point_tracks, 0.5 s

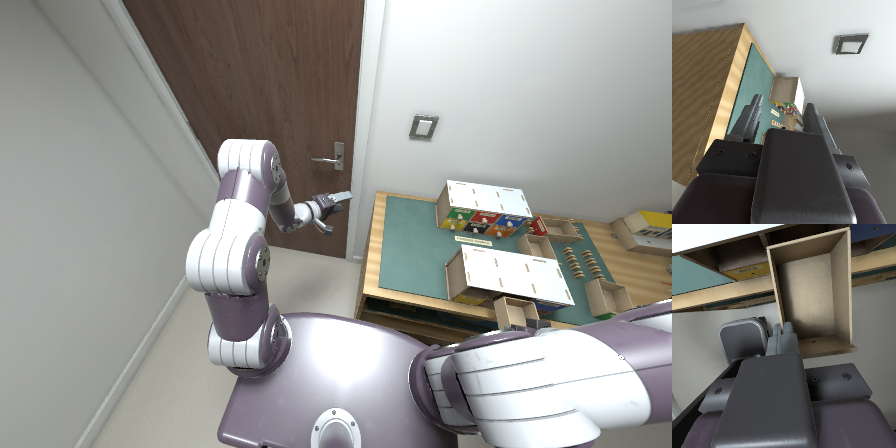R 485 301 621, 7 27 96, 98 16 -12, 2. L 26 -77 780, 75 -29 59, 39 -52 -76, 60. Base. Camera 826, 0 -59 -81
0: (546.3, 341.9, 0.506)
1: (505.9, 330.8, 0.622)
2: (514.5, 332.6, 0.619)
10: (314.7, 209.4, 0.709)
11: (347.6, 193.6, 0.750)
12: (337.9, 207.3, 0.810)
base: (0.000, 0.000, 0.000)

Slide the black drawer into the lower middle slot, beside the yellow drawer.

0: (530.7, 345.0, 0.551)
1: (496.0, 334.2, 0.667)
2: (503.3, 335.6, 0.665)
10: (314.7, 209.4, 0.709)
11: (347.5, 193.6, 0.750)
12: (337.9, 207.3, 0.810)
